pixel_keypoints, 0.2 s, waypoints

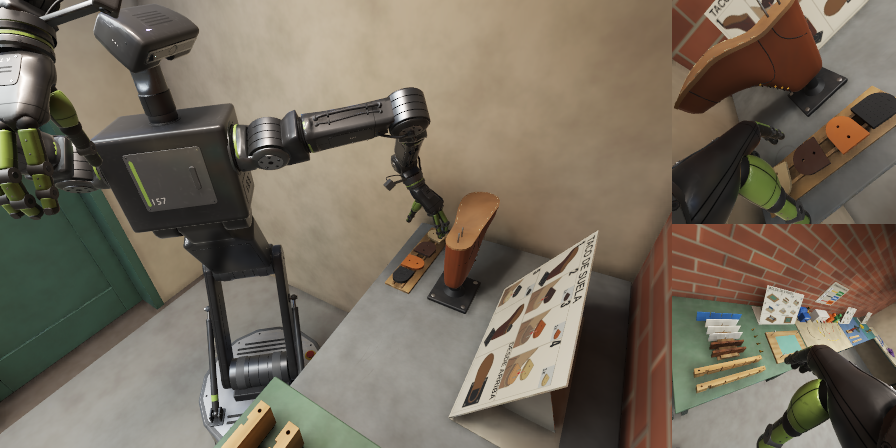R -316 -54 426, 9 81 58, 10 57 -81, 96, tips 15 -12 123, 21 106 124, 4 106 125, -13 107 122, -28 104 102. L 284 8 1137, 5 77 63, -74 -39 54, 96, tips 15 12 123, 23 -106 124, 6 -106 125, -10 -40 66, -21 -39 60. Base. Camera 781, -10 -81 -58

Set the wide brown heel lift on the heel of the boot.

R173275499257402499208472500 L590466503573506498606524493t500500500i500500500r500500501l500500500 B500500500
